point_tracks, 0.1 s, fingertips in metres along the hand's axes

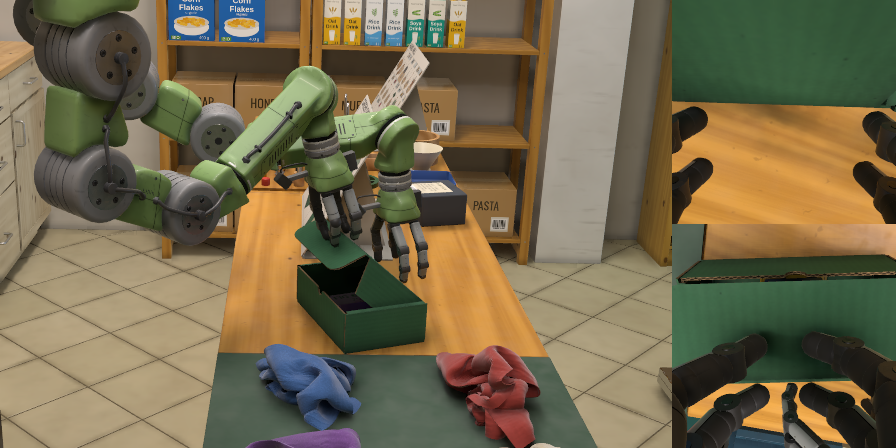R 7 14 1719, 19 89 40, -37 -32 87, 21, tips 18 -17 146, 18 19 147, -18 17 146, -18 -18 147. L 118 73 1861, 7 94 34, -37 -29 88, 95, tips 18 56 146, 18 -55 146, -18 -55 147, -18 55 147. Base. Camera 1592, 3 -94 -33
0: (325.4, 167.1, 1.670)
1: (343.4, 235.1, 1.701)
2: (334.4, 227.4, 1.736)
3 thumb: (0.018, -0.017, 0.146)
4 index: (0.018, 0.019, 0.147)
5 middle: (-0.018, 0.017, 0.146)
6 ring: (-0.018, -0.018, 0.147)
10: (395.1, 201.2, 1.820)
11: (385.4, 252.3, 1.912)
12: (412.0, 272.5, 1.811)
13 thumb: (0.018, 0.056, 0.146)
14 index: (0.018, -0.055, 0.146)
15 middle: (-0.018, -0.055, 0.147)
16 ring: (-0.018, 0.055, 0.147)
base: (0.000, 0.000, 0.000)

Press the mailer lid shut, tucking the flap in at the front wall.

0: (324.9, 169.1, 1.669)
1: (343.1, 236.7, 1.701)
2: (334.6, 229.5, 1.735)
3 thumb: (0.018, -0.018, 0.146)
4 index: (0.018, 0.017, 0.146)
6 ring: (-0.018, -0.018, 0.146)
10: (393.7, 207.2, 1.822)
11: (383.9, 257.7, 1.915)
12: (411.3, 278.7, 1.811)
13 thumb: (0.018, 0.057, 0.146)
14 index: (0.018, -0.058, 0.146)
15 middle: (-0.018, -0.057, 0.146)
16 ring: (-0.018, 0.057, 0.146)
